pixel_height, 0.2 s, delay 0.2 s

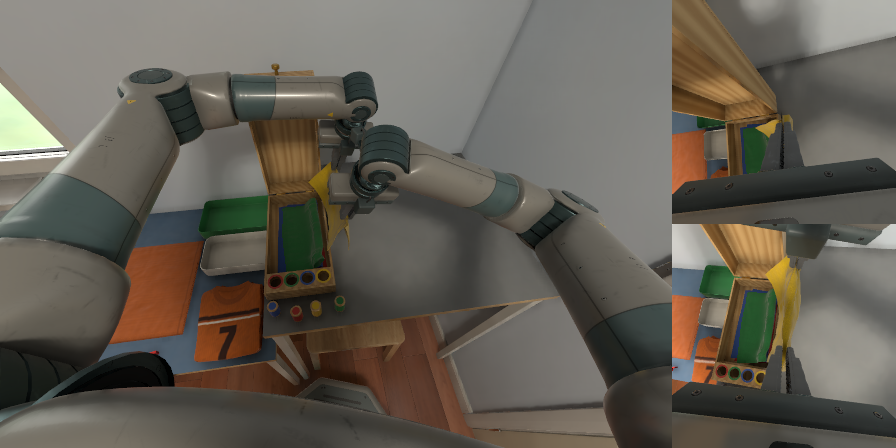R 26 476 401, -18 92 34, 98 14 14, 8. L -1 478 587, -17 92 35, 98 13 13, 3. Base. Head 10 52. Camera 675, 0 79 61, 100 0 0

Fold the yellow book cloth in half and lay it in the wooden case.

R319216199498500509497 L312167196498500509502 B500500500 E499500
